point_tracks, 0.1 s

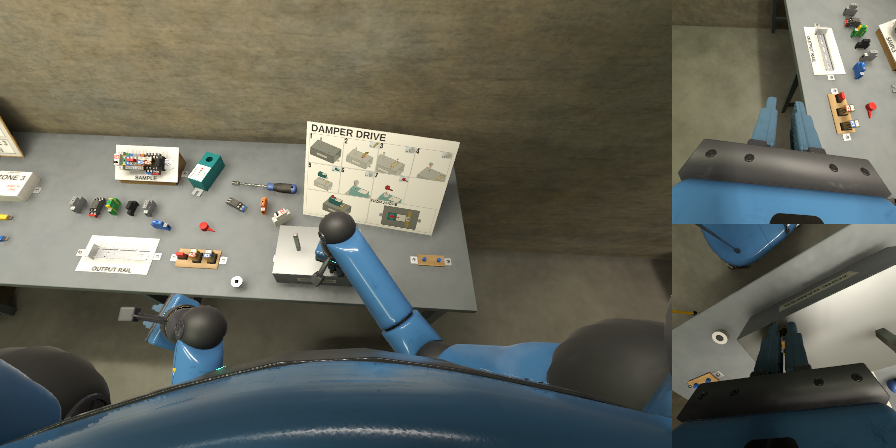R 2 120 830, 0 49 87, -94 -29 16, 10. L -386 200 662, -73 12 67, 30 -83 47, 22. Base. Camera 880, 0 -49 -87
0: (335.9, 249.1, 0.725)
1: (341.0, 269.4, 0.828)
2: (330.5, 265.8, 0.833)
10: (176.8, 321.5, 0.582)
11: (160.5, 306.8, 0.672)
12: (149.5, 325.6, 0.652)
base: (0.000, 0.000, 0.000)

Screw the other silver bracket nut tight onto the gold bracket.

0: (335.8, 248.6, 0.723)
1: (348.1, 271.5, 0.822)
2: (323.6, 263.0, 0.834)
10: (176.8, 321.6, 0.582)
11: (160.5, 306.8, 0.672)
12: (149.5, 325.7, 0.652)
